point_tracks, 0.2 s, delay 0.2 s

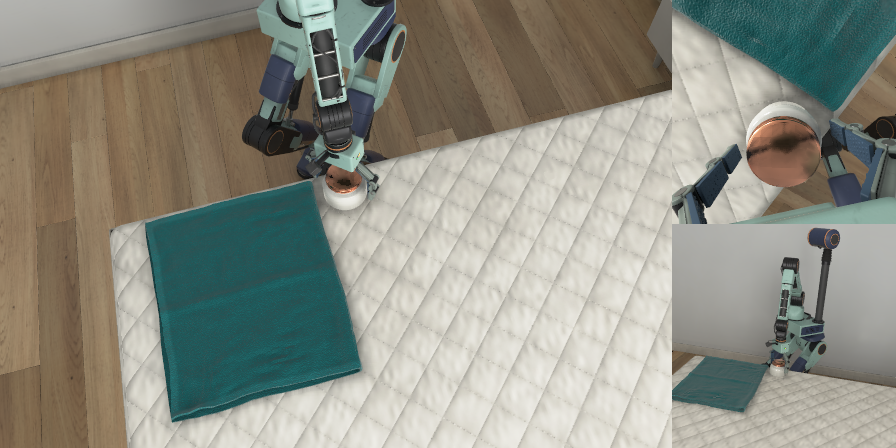R 20 -95 1633, 9 48 87, -88 -38 30, 138. Camera 2039, -8 -48 -88
0: (339.5, 155.7, 1.529)
1: (372.5, 195.8, 1.610)
2: (315.2, 172.2, 1.657)

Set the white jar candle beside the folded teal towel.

0: (339.2, 153.4, 1.521)
1: (372.4, 193.7, 1.603)
2: (314.9, 170.1, 1.649)
